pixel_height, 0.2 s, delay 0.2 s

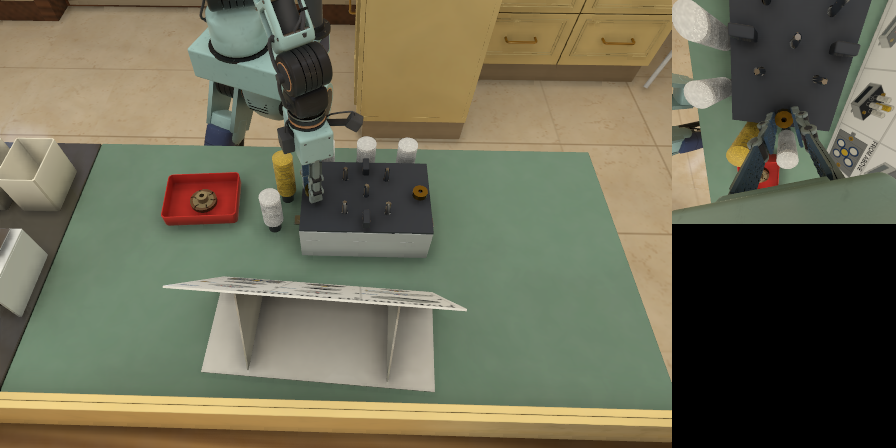R -51 737 583, 0 100 0, 37 0 -93, 27. Camera 858, 0 83 56, 100 0 0

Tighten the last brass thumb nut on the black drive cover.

R312185124500606499489
